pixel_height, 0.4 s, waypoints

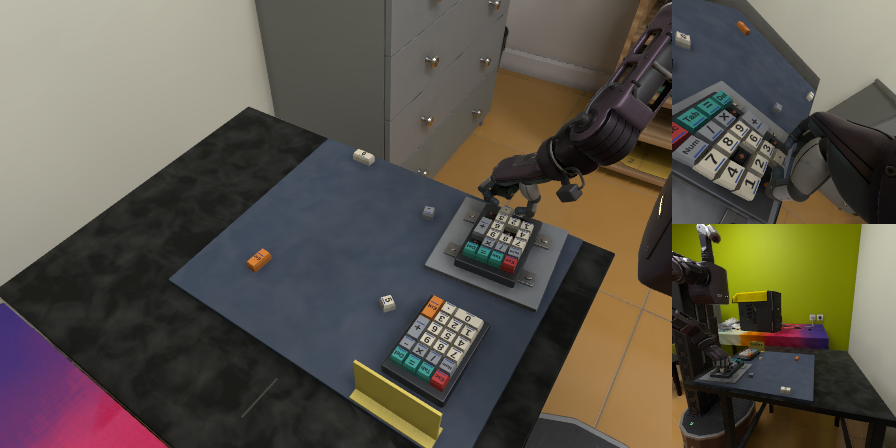R 236 608 593, 0 100 0, -82 1 57, 15, tips 14 19 91, 14 57 91, 5 36 60, -8 34 52, -18 33 47. Base. Camera 665, -5 72 69, 100 6 0

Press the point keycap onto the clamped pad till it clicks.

R516207068492500489501t500500500i500502500m500500503r500500503l500500501
